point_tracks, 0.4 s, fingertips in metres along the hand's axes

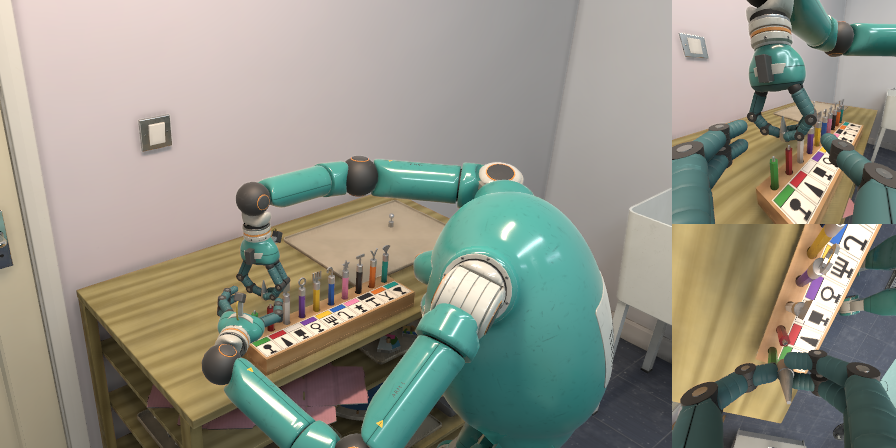R -159 161 1537, 6 91 40, 90 12 -42, 6, tips 0 -13 129, 12 8 130, -12 11 131. L -169 158 1445, 15 -40 91, 98 15 -9, 80, tips 0 49 145, 12 -48 147, -12 -48 147. Base. Camera 977, 3 -89 -45
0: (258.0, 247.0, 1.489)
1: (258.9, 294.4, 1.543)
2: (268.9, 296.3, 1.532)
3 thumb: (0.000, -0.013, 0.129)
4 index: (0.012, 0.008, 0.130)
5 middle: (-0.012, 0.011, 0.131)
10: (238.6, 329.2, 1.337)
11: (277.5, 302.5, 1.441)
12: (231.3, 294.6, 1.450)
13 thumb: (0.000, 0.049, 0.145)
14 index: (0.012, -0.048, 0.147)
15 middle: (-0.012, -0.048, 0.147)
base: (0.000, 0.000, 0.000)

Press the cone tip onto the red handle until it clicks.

0: (258.8, 251.9, 1.494)
1: (260.4, 299.2, 1.546)
2: (268.1, 300.7, 1.538)
3 thumb: (0.000, -0.010, 0.127)
4 index: (0.012, 0.007, 0.129)
5 middle: (-0.012, 0.006, 0.128)
10: (229.3, 333.1, 1.324)
11: (269.1, 305.9, 1.429)
12: (222.4, 298.0, 1.438)
